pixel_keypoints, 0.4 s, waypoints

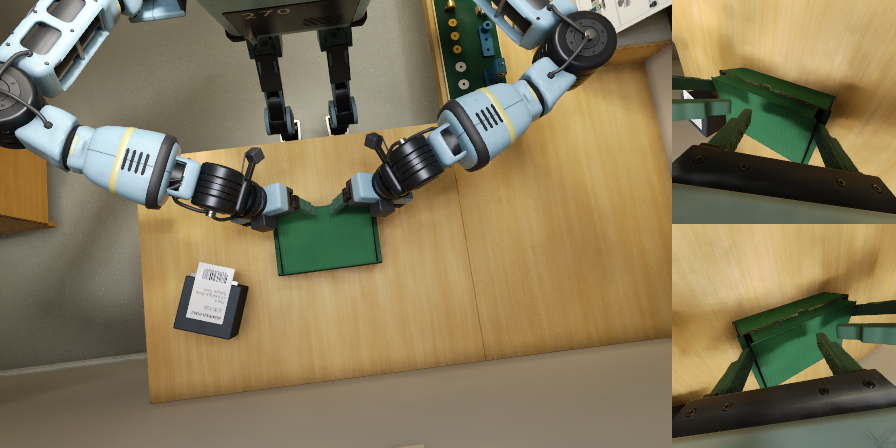R -90 -15 847, 47 20 86, 88 -23 -42, 87. L 38 -30 849, -43 32 85, 89 2 45, 87. Base. Camera 1827, 0 -13 -99

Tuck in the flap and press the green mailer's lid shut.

R400467514424507506466480494 L566435512551483504505472492 B500500500
